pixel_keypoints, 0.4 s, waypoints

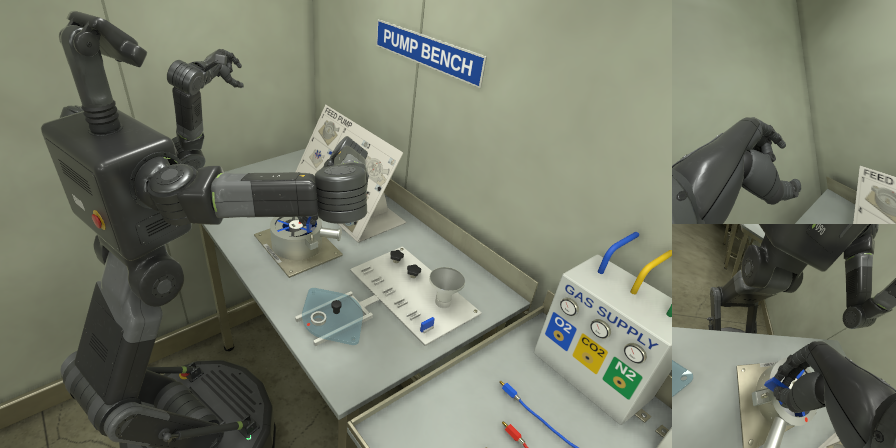R -73 -11 1297, 0 81 59, -99 -7 9, 3, tips 15 38 124, 23 56 125, 6 55 125, -10 42 56, -22 42 51. L -287 -442 1420, 52 19 83, 14 94 -30, 34, tips 15 -13 124, 15 -81 126, 6 -43 74, -10 -41 66, -21 -39 60. Base. Camera 910, 0 -81 -59

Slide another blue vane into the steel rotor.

R455434533459490532454490530t501517494i499492497m499491496r500500500l501500500 L373247500403286501402266499t500500500m500500500r500500499l500500500 B500500500
